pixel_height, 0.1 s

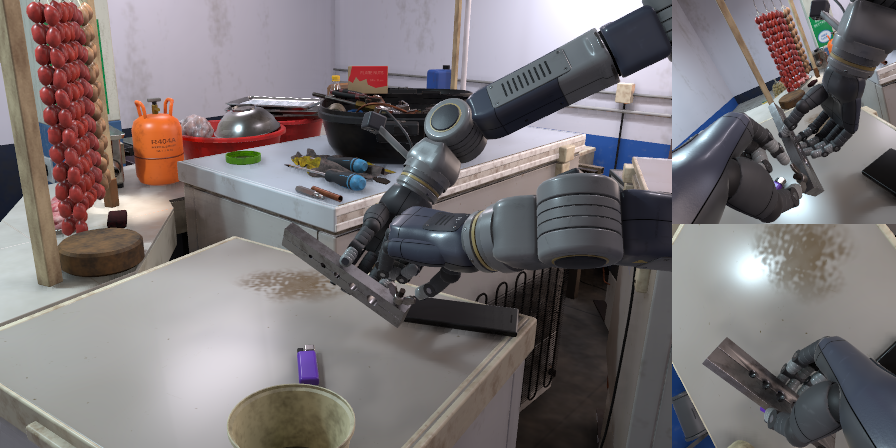R 11 305 726, -53 33 -78, -23 83 50, 26, tips 17 27 124, 20 68 126, 3 68 126, -13 67 122, -28 64 109. L 83 289 655, -20 86 47, 76 44 -48, 13, tips 15 -27 124, 15 -67 125, 7 -44 74, -10 -40 66, -22 -39 60. Camera 402, 0 32 95, 100 0 0

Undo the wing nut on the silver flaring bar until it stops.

R345267099500500500485t502535485i500479493m501488495r501495498l500500500 L408280112491542522499t500500500i500500500m500501500r500500500l500500500
